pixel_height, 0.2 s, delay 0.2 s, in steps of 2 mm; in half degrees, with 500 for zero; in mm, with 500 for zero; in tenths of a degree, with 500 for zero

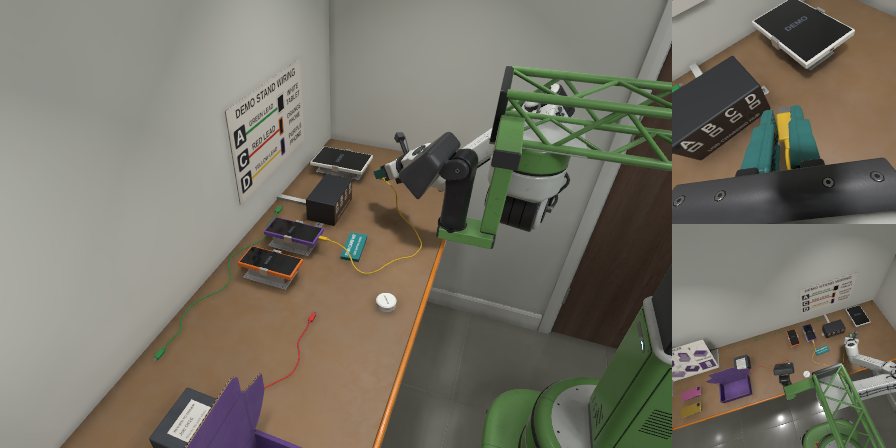R 140 777 1289, -48 58 65, 80 -1 60, 16. Base. Camera 1740, 0 61 79, 100 1 0

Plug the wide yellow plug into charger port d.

R371182460499465500484 B500500500
